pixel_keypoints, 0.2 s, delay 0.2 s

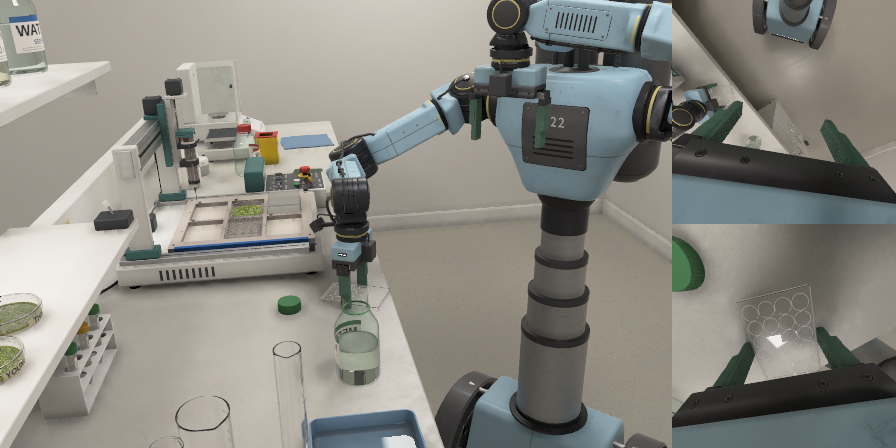R 38 139 1279, 5 94 35, 37 -34 87, 86. L 302 -155 1103, 5 93 36, 76 20 -62, 110. Camera 1459, -5 -93 -36

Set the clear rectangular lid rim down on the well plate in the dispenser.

R515507495508604497525573493
